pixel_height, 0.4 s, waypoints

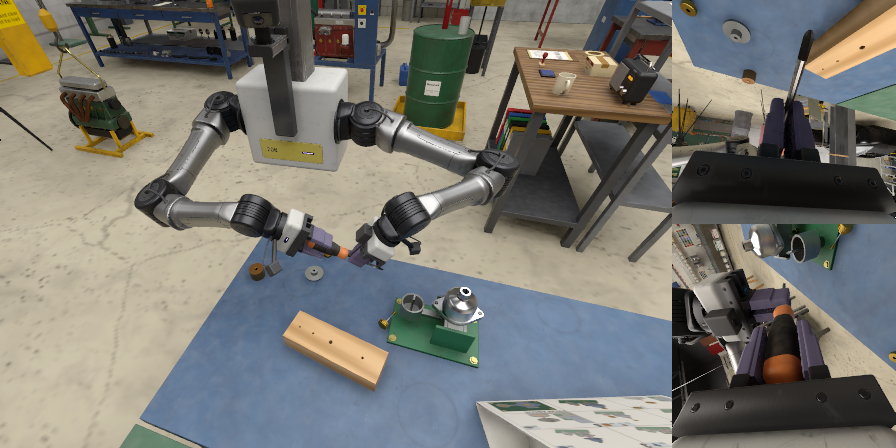R -42 532 489, 87 49 -6, -49 87 3, 29. L 38 574 485, -57 82 4, -7 0 -100, 6. Base. Camera 787, -2 69 73, 100 2 0

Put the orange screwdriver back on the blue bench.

R322245255500500502523 L357257214500499500494 B500500500
